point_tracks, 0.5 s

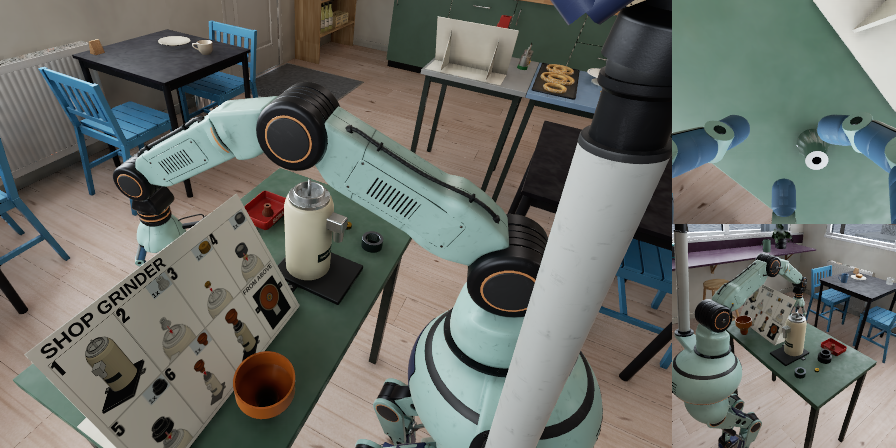R -369 100 893, -5 76 65, -18 64 -75, 52, tips 0 -34 146, 30 17 146, -30 17 147. Base. Camera 742, 6 -76 -64
0: (158.9, 227.4, 0.814)
1: (179.3, 256.0, 0.920)
2: (163.5, 279.1, 0.865)
3: (0.000, -0.034, 0.146)
4: (0.030, 0.017, 0.146)
5: (-0.030, 0.017, 0.147)
base: (0.000, 0.000, 0.000)

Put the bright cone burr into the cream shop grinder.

0: (143.1, 247.9, 0.797)
1: (163.6, 274.5, 0.903)
2: (151.1, 299.9, 0.847)
